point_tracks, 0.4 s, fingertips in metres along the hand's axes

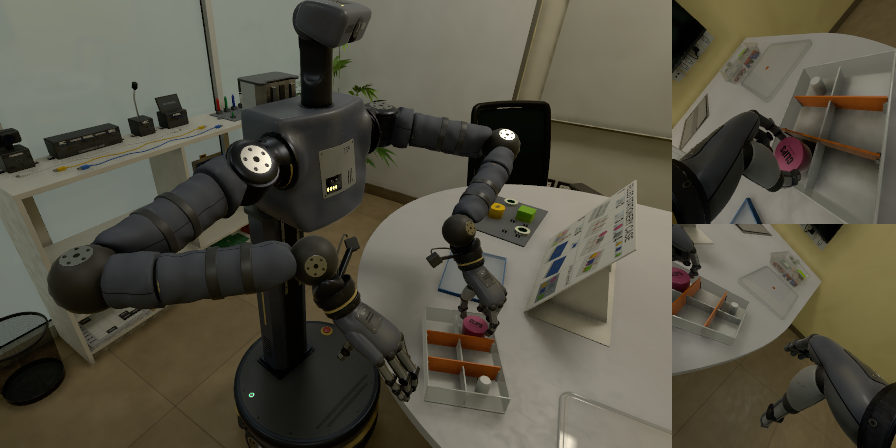R 64 237 633, -2 86 52, 90 24 -36, 96, tips 15 -12 123, 21 106 124, 4 106 125, -13 107 122, -28 104 102. L 326 229 891, -1 85 52, -61 -42 67, 34, tips 15 -13 124, 15 -78 125, 6 -45 63, -10 -43 56, -22 -42 51. Base. Camera 705, 2 -85 -52
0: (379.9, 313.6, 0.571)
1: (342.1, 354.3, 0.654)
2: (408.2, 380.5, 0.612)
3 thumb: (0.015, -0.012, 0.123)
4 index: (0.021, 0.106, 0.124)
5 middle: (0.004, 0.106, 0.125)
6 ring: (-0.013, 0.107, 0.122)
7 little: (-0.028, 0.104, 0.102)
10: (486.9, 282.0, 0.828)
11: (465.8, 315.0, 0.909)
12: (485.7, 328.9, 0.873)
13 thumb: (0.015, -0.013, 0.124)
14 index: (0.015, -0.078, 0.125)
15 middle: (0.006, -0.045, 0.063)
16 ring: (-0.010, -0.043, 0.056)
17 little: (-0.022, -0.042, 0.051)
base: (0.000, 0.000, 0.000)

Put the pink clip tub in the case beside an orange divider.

0: (379.9, 313.4, 0.571)
1: (342.1, 354.1, 0.654)
2: (408.2, 380.3, 0.613)
10: (486.9, 282.2, 0.828)
11: (464.8, 314.6, 0.911)
12: (486.7, 329.8, 0.871)
13 thumb: (0.015, -0.010, 0.124)
14 index: (0.015, -0.083, 0.125)
15 middle: (0.006, -0.044, 0.066)
16 ring: (-0.010, -0.042, 0.058)
17 little: (-0.022, -0.041, 0.053)
base: (0.000, 0.000, -0.001)
